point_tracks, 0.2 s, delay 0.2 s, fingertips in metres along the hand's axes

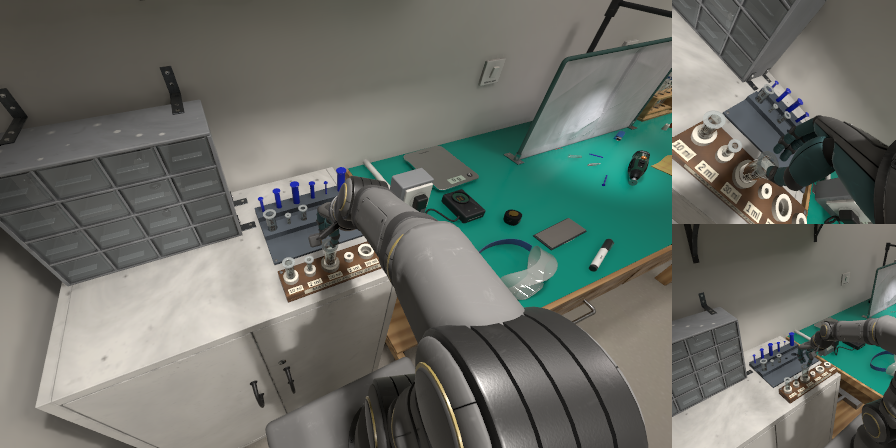R -13 29 651, 0 69 72, -40 -66 64, 16, tips 13 24 104, 20 54 105, 6 53 105. Base. Head -24 46. Camera 603, 0 -70 -72
0: (328.1, 193.2, 0.564)
1: (332.4, 243.1, 0.639)
2: (325.7, 231.0, 0.662)
3 thumb: (0.013, 0.024, 0.104)
4 index: (0.020, 0.054, 0.105)
5 middle: (0.006, 0.053, 0.105)
base: (0.000, 0.000, 0.000)
head: (-0.420, 0.803)

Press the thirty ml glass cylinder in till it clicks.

0: (327.9, 195.8, 0.569)
1: (332.1, 244.6, 0.645)
2: (325.7, 233.1, 0.667)
3 thumb: (0.013, 0.025, 0.105)
4 index: (0.020, 0.052, 0.105)
